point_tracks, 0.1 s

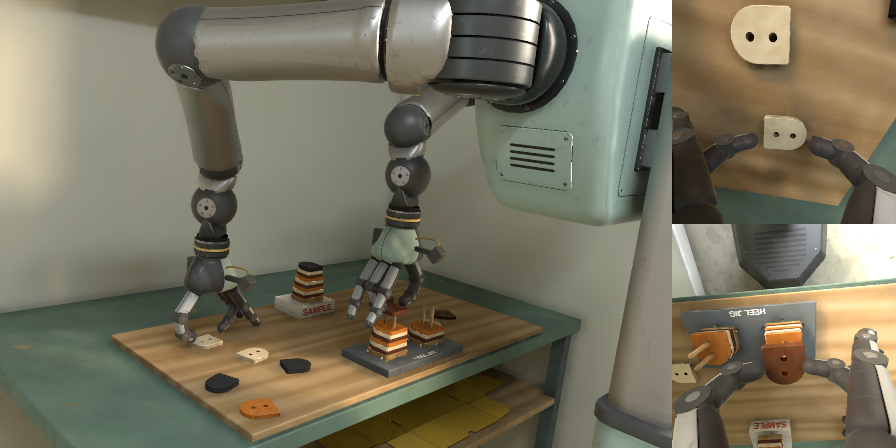R 98 146 1095, -10 98 18, -71 6 -70, 37, tips 0 -28 129, 23 84 143, 0 26 131, -23 78 145. L -227 195 1103, -10 98 20, -60 10 -79, 50, tips 0 34 131, 23 -100 131, 0 -33 132, -23 -103 129. Base. Camera 444, 10 -98 -18
0: (399.3, 239.9, 1.073)
1: (401.8, 304.8, 1.114)
2: (380.8, 309.7, 1.075)
3: (0.000, -0.028, 0.129)
4: (0.023, 0.084, 0.143)
5: (0.000, 0.026, 0.131)
6: (-0.023, 0.078, 0.145)
10: (209.4, 268.6, 1.079)
11: (190.0, 339.4, 1.075)
12: (220.5, 329.7, 1.131)
13: (0.000, 0.034, 0.131)
14: (0.023, -0.100, 0.131)
15: (0.000, -0.033, 0.132)
16: (-0.023, -0.103, 0.129)
base: (0.000, 0.000, 0.000)

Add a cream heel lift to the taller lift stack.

0: (400.5, 242.5, 1.074)
1: (399.2, 308.0, 1.110)
2: (383.9, 311.4, 1.081)
3: (0.000, -0.017, 0.124)
4: (0.023, 0.088, 0.139)
5: (0.000, 0.009, 0.123)
10: (209.0, 272.2, 1.081)
11: (189.4, 342.9, 1.077)
12: (220.4, 333.2, 1.132)
14: (0.023, -0.104, 0.128)
16: (-0.023, -0.102, 0.129)
